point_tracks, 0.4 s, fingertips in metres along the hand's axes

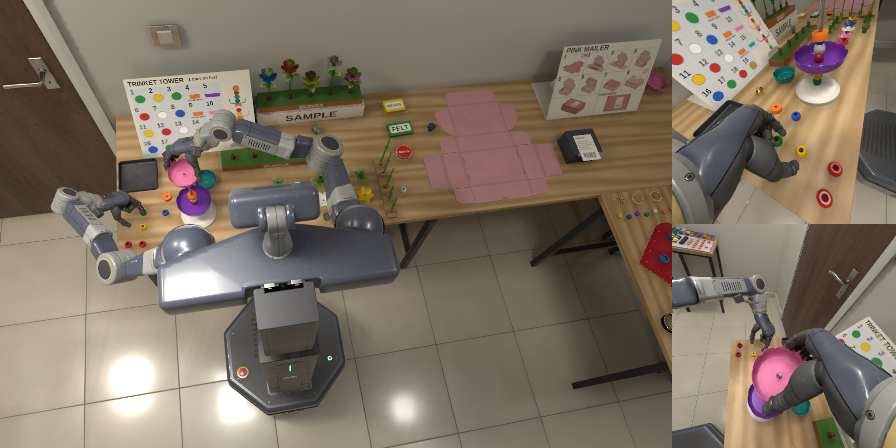R -465 -158 1543, -21 69 69, -94 -34 7, 89, tips 15 -9 124, 21 95 125, 4 95 125, -12 89 121, -28 90 109. L -685 -23 1730, 27 60 75, -57 73 -37, 28, tips 15 -17 125, 15 -77 126, 6 -43 74, -9 -40 66, -21 -40 59. Base. Camera 1685, 8 -40 -91
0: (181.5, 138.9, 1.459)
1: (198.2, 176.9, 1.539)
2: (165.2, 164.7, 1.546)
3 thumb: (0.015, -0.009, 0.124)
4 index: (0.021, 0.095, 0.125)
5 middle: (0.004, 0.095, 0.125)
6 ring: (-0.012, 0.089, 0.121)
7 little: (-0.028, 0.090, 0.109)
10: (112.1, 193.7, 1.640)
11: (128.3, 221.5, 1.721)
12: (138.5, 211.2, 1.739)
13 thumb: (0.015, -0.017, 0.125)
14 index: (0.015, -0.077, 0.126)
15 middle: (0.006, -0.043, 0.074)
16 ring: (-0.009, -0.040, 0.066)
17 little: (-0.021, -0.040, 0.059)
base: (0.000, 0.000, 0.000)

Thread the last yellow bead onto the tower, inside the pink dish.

0: (182.9, 142.6, 1.477)
1: (197.1, 179.1, 1.557)
2: (169.0, 168.8, 1.563)
3 thumb: (0.014, 0.000, 0.126)
4 index: (0.021, 0.090, 0.126)
5 middle: (0.004, 0.093, 0.125)
6 ring: (-0.012, 0.088, 0.121)
10: (114.7, 196.3, 1.650)
11: (130.7, 223.8, 1.731)
12: (140.8, 213.5, 1.749)
14 index: (0.015, -0.076, 0.125)
15 middle: (0.006, -0.044, 0.074)
